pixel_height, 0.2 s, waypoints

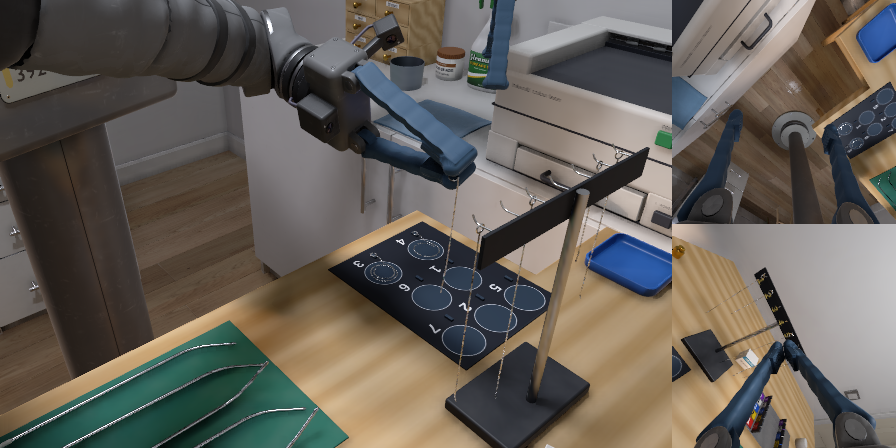R 100 236 457, 71 18 -69, -9 -94 -33, 0. L 234 288 875, 0 100 0, -19 0 -98, 124. Camera 477, 0 54 84, 100 1 0

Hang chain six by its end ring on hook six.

R489177253461482507501 L494064190500500500500
